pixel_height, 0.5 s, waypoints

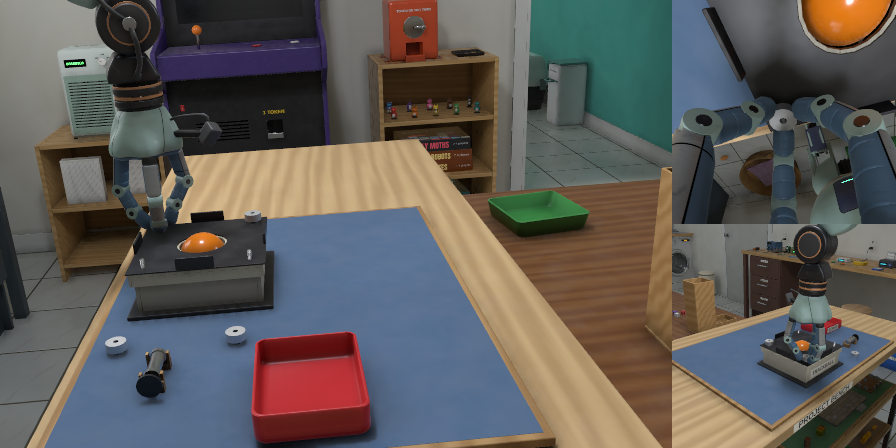R -252 305 877, 0 100 1, -69 1 -72, 16, tips 0 -16 147, 13 8 146, -14 8 146. Base. Camera 388, -2 35 94, 100 6 0

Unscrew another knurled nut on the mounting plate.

R157217083500374500485t500514493i484490490m515491491 B500500500
